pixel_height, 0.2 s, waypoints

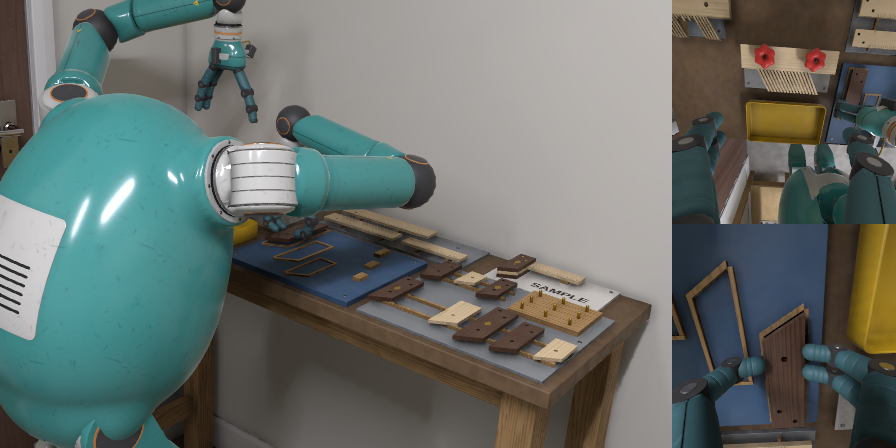R -64 626 1648, -1 100 0, -78 -1 63, 35, tips 0 -27 130, 12 26 131, -12 26 131. L -209 403 1790, 0 100 0, 79 0 -61, 126, tips 0 75 145, 12 -74 147, -12 -74 147. Base. Camera 640, 2 34 94, 100 -5 0

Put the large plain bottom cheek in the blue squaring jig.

R286235012506499506485t500508497i500493497m500493497 L226109237 B500500500
